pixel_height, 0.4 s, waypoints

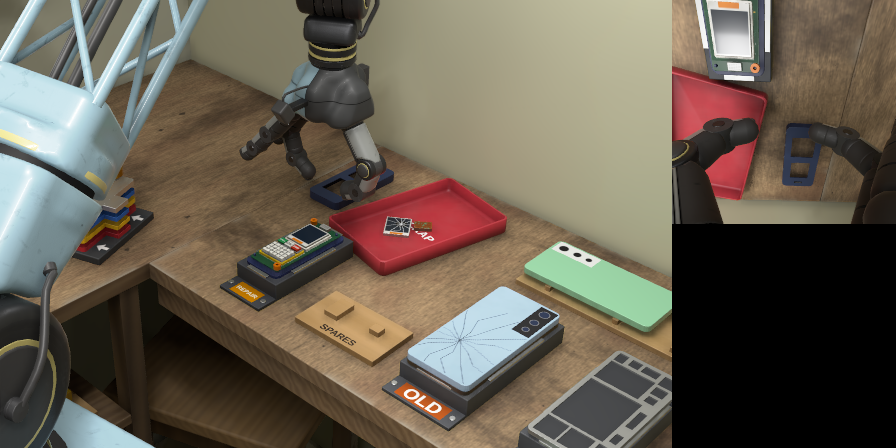R 4 749 1286, -2 100 0, -73 -1 69, 51, tips 0 -38 161, 30 122 159, 0 36 163, -30 124 157. Camera 806, 1 53 85, 100 -2 0

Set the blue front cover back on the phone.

R350161046501501500501t500500500i500503497m500500500r500500500
